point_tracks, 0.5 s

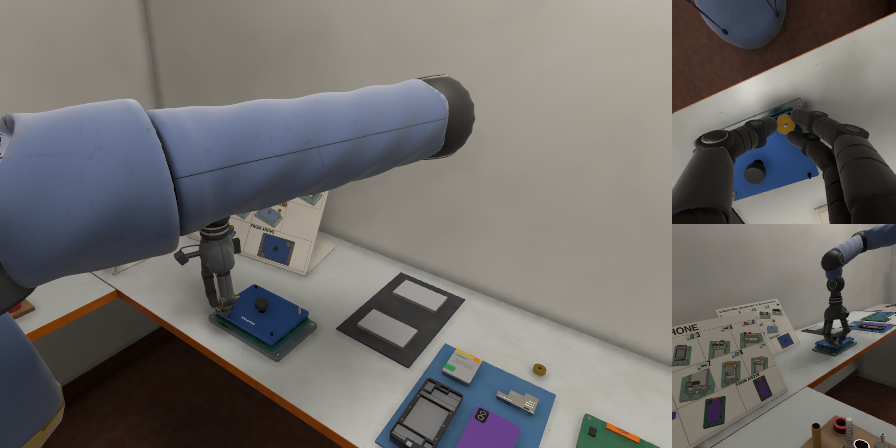R -255 176 998, -4 88 47, -48 -43 77, 13, tips 0 -20 176, 15 17 177, -15 14 178. Base. Camera 695, 4 -88 -47
0: (216.5, 256.1, 0.942)
1: (223.4, 305.6, 0.985)
2: (219.3, 297.3, 1.011)
3: (0.000, -0.020, 0.176)
4: (0.015, 0.017, 0.177)
5: (-0.015, 0.014, 0.178)
base: (0.000, 0.000, 0.000)

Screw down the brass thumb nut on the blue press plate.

0: (215.5, 256.6, 0.940)
1: (217.8, 306.9, 0.981)
2: (222.6, 297.3, 1.012)
3: (0.000, -0.021, 0.176)
4: (0.015, 0.019, 0.177)
5: (-0.015, 0.016, 0.178)
